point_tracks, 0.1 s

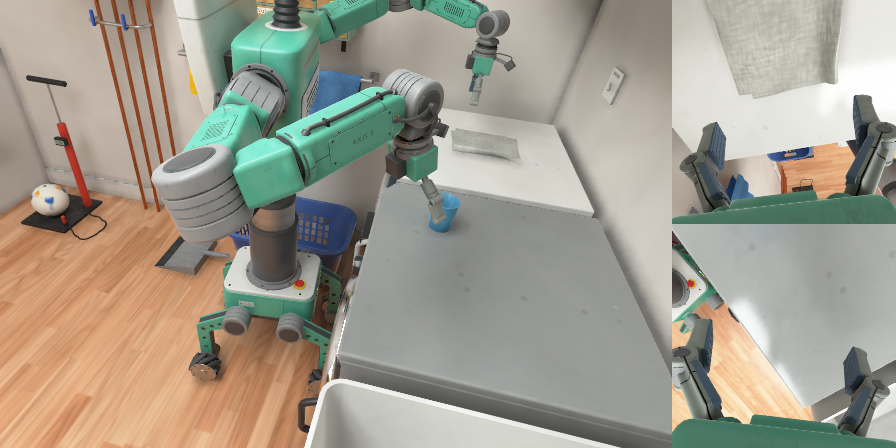R 146 -41 797, 14 69 70, 55 54 -64, 116. L 435 -401 1344, -7 80 60, -23 57 -79, 114. Base. Camera 1455, 7 -80 -60
0: (411.4, 149.3, 0.712)
1: (389.9, 184.0, 0.841)
2: (437.8, 220.5, 0.753)
10: (482.4, 58.2, 1.272)
11: (472.5, 104.4, 1.291)
12: (471.2, 90.4, 1.397)
base: (0.000, 0.000, 0.000)

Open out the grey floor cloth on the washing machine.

0: (411.4, 149.5, 0.712)
1: (389.8, 184.1, 0.840)
2: (437.7, 220.8, 0.753)
10: (483.2, 57.0, 1.279)
11: (473.6, 103.1, 1.299)
12: (471.5, 88.8, 1.404)
